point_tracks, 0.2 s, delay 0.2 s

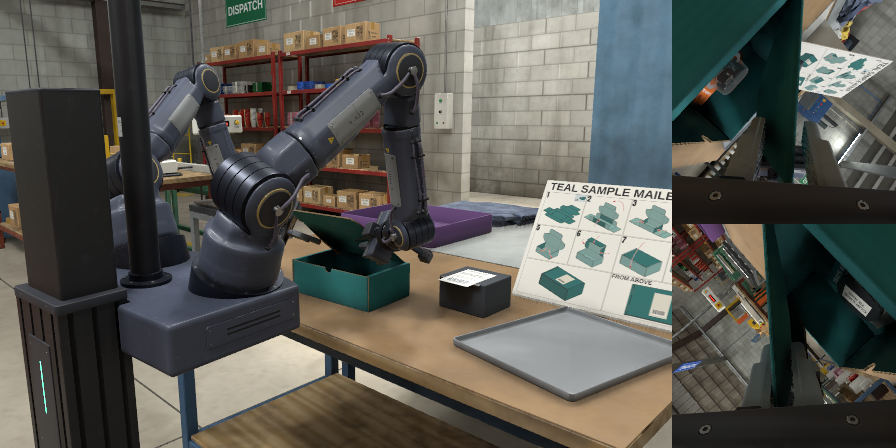R 70 42 1351, -36 13 92, -38 88 -28, 11. L -42 23 1445, 92 33 -21, 38 -89 27, 30. Base. Camera 443, -2 -98 -19
0: (388.3, 235.3, 1.240)
1: (367.6, 235.3, 1.355)
2: (362.8, 247.0, 1.347)
10: (274.8, 216.8, 1.470)
11: (321.9, 223.6, 1.451)
12: (314.2, 241.3, 1.438)
base: (0.000, 0.000, 0.000)

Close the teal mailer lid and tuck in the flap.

0: (388.1, 236.1, 1.240)
1: (366.9, 236.6, 1.355)
2: (362.9, 246.4, 1.348)
10: (250.7, 205.2, 1.489)
11: (298.0, 209.6, 1.473)
12: (287.9, 231.9, 1.456)
base: (0.000, 0.000, 0.001)
